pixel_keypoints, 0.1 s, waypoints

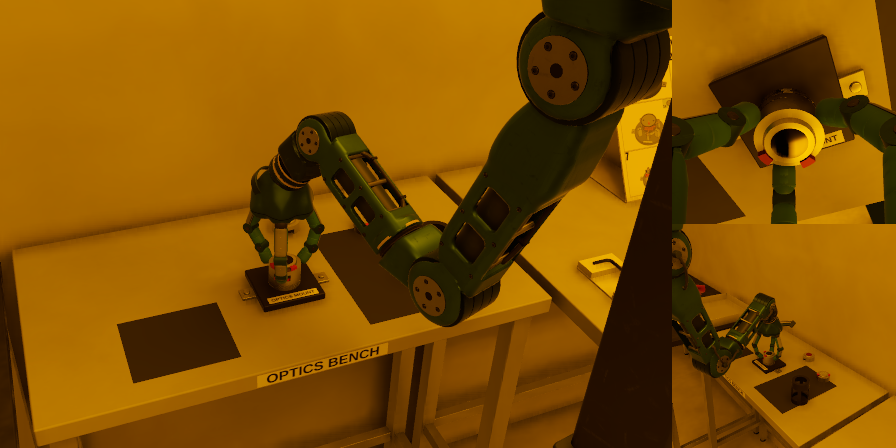R -83 57 1202, -3 84 54, 87 29 -40, 48, tips 0 -28 153, 30 17 152, -30 17 153. Camera 1601, 4 -84 -54

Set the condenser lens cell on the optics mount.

R448422488422513489474536486t500485500i510506500m490506500
